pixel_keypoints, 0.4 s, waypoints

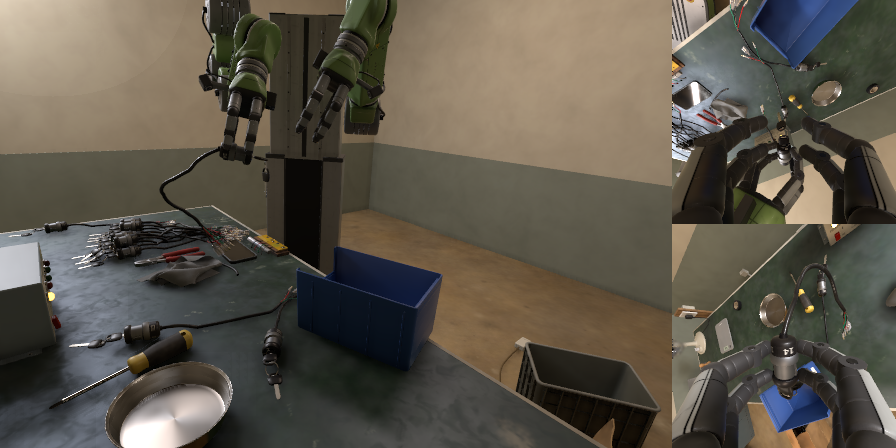R -177 -133 646, -8 95 -30, -32 27 91, 23, tips 18 -19 146, 18 20 146, -18 22 146, -18 -21 146. L -46 -177 670, -45 89 1, 20 11 -97, 36, tips 18 26 147, 18 -26 146, -18 -26 146, -18 26 146. Camera 416, 5 -95 -31

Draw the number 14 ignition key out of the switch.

R424304521432376529433389508t500512496i500483493m500485495r500515495 L503271500476354496472360504t500500500i500500500m500500500r500500500
